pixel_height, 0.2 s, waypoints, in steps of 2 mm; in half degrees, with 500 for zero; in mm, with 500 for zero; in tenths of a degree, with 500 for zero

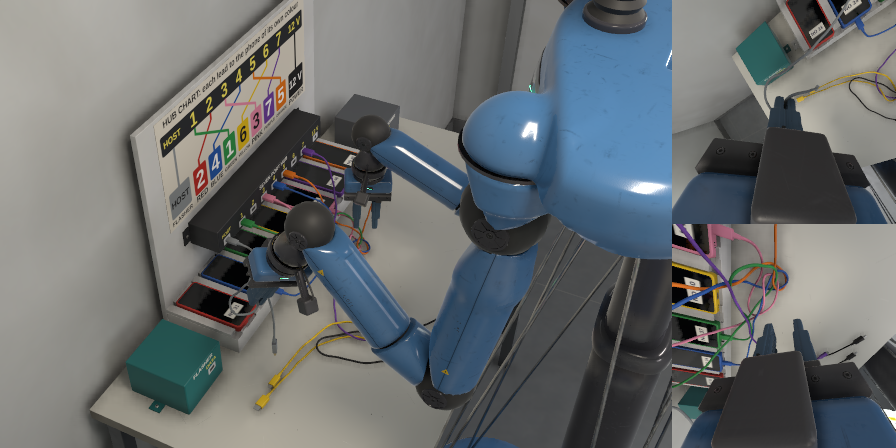R 71 1197 1368, -2 100 2, 100 2 0, 27. L -124 1052 1010, -41 88 22, 88 32 36, 3. Base. Camera 2106, 1 66 75, 100 -1 0

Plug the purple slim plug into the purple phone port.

R376239447498531498500 L256294527500500500502 B500500500
